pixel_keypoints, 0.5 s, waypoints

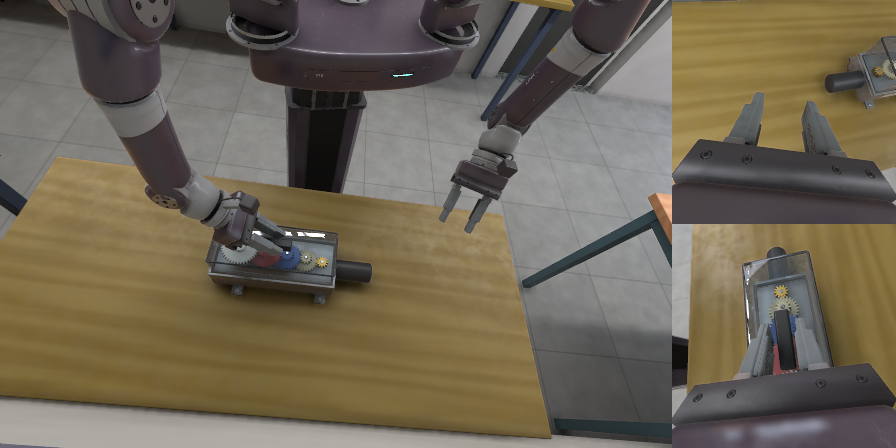R -124 37 658, 62 45 65, -8 85 -52, 29. L 260 -5 692, -37 89 25, -91 -41 10, 47. Base. Camera 737, 12 -49 -86

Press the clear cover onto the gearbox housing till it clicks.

R376442431434467452426519423 L646417502604486501633504501 B500500500
